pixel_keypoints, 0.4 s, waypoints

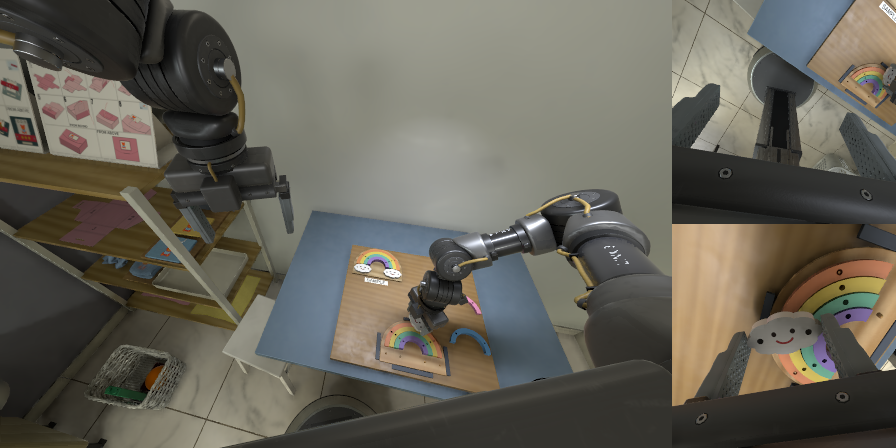R 251 295 689, 0 69 73, 31 69 -65, 65. L -133 7 344, 0 69 73, 99 -12 11, 110. Base. Camera 1604, 0 -69 -73

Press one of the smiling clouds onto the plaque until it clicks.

R608656419581667410606689449 L384401500 B500500500
